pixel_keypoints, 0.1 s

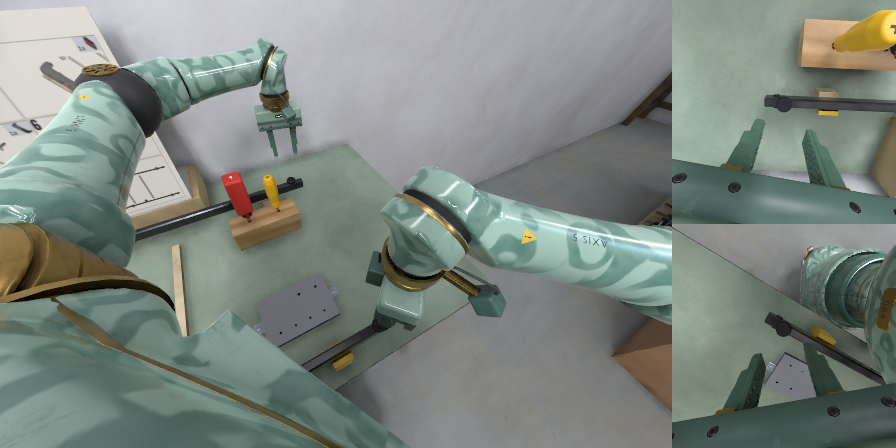R 86 129 361, 0 64 77, -34 72 -61, 45. L -147 -215 648, 0 64 77, -96 22 -19, 45. Base. Head 32 50. Camera 552, 0 -64 -77

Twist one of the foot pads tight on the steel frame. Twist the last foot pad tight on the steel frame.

done
